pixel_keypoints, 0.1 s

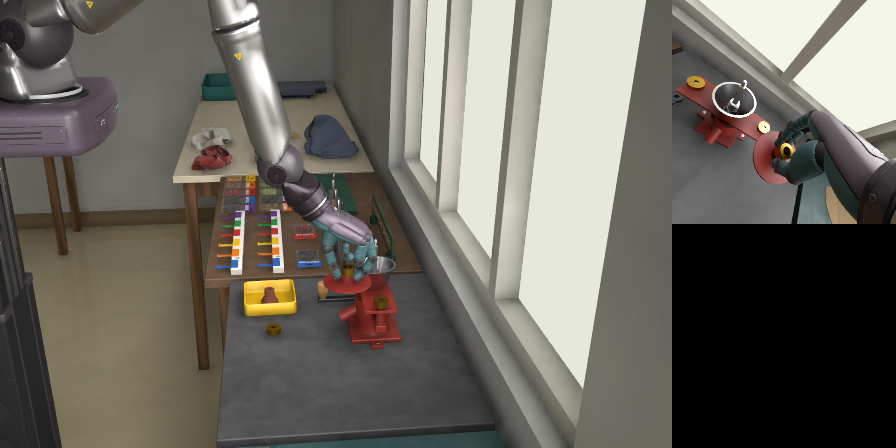R 21 85 1258, 0 92 38, 100 -4 9, 17, tips 15 29 124, 24 60 126, 6 62 125, -10 41 57, -21 41 51. Base. Camera 751, 0 -92 -38

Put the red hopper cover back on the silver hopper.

R518427531511519531523519530t502514496i498493497m500493497r499501499l500500500 B500500500
